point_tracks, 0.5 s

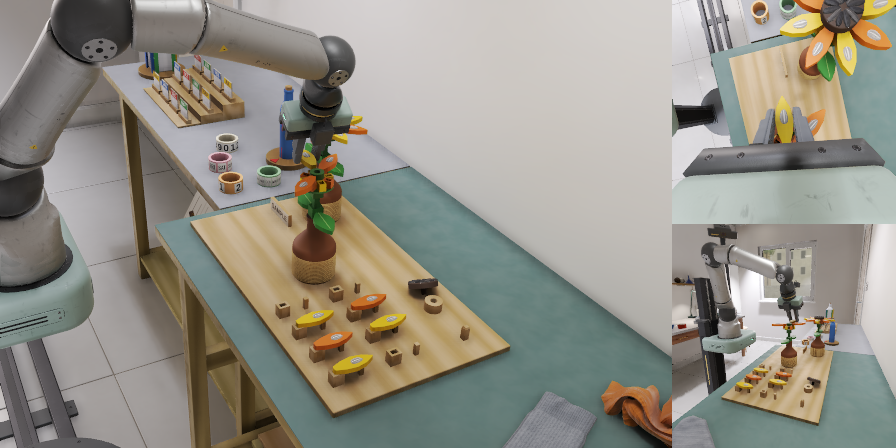R -52 -123 1327, -19 56 81, 93 -15 33, 24. Base. Camera 816, 5 -85 -52
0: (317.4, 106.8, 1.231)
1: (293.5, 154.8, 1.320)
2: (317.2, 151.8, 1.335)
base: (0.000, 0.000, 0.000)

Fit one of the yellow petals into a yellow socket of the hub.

0: (316.8, 112.6, 1.238)
1: (299.9, 159.7, 1.331)
2: (310.6, 158.3, 1.337)
